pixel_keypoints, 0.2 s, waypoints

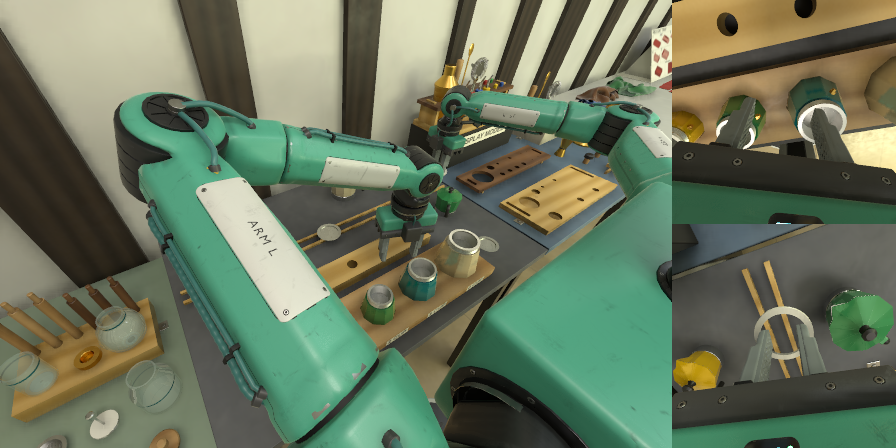R 326 -181 960, -1 73 68, 44 61 -66, 27. L 138 63 662, -1 74 67, 98 -12 14, 60. Base. Camera 619, 0 -74 -68

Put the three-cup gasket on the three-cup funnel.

R611359438594408447607422438 L540476526552533524519542521 B500500500
